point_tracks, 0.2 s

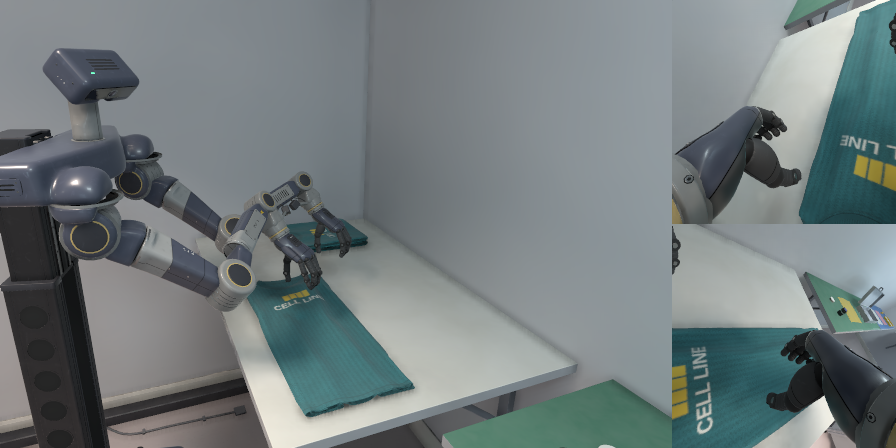R -97 157 1333, -1 95 32, 94 12 -32, 64, tips 15 7 124, 21 86 126, 4 86 125, -12 87 122, -28 89 109. L -18 88 1532, -2 95 32, -94 -13 32, 64, tips 15 -7 124, 21 -87 125, 4 -87 125, -13 -87 122, -28 -89 109. Base. Camera 1524, 1 -95 -32
0: (300.0, 238.8, 1.295)
1: (286.9, 276.5, 1.347)
2: (314.2, 281.3, 1.320)
3: (0.015, 0.007, 0.124)
4: (0.021, 0.086, 0.126)
5: (0.004, 0.086, 0.125)
6: (-0.012, 0.087, 0.122)
7: (-0.028, 0.089, 0.109)
10: (329.9, 214.8, 1.493)
11: (317.3, 248.4, 1.546)
12: (341.7, 252.2, 1.518)
13: (0.015, -0.007, 0.124)
14: (0.021, -0.087, 0.125)
15: (0.004, -0.087, 0.125)
16: (-0.013, -0.087, 0.122)
17: (-0.028, -0.089, 0.109)
base: (0.000, 0.000, 0.000)

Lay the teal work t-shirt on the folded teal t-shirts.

0: (300.5, 239.1, 1.294)
1: (287.2, 276.7, 1.346)
2: (314.7, 281.7, 1.319)
7: (-0.027, 0.089, 0.109)
10: (330.3, 215.0, 1.493)
11: (317.7, 248.6, 1.545)
12: (342.1, 252.4, 1.518)
13: (0.015, -0.008, 0.124)
base: (-0.002, 0.006, -0.014)
